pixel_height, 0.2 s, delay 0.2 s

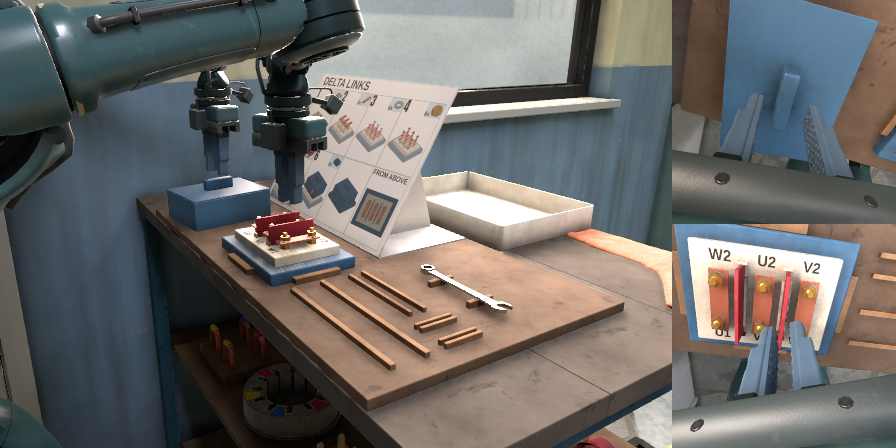R -70 229 851, 0 100 0, 79 0 -61, 13. L -233 239 1099, 0 100 0, 63 0 -77, 36. Base. Camera 355, 0 31 95, 100 0 0

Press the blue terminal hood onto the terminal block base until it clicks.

R291182147500465500500 L216166117500500500500 B500500500
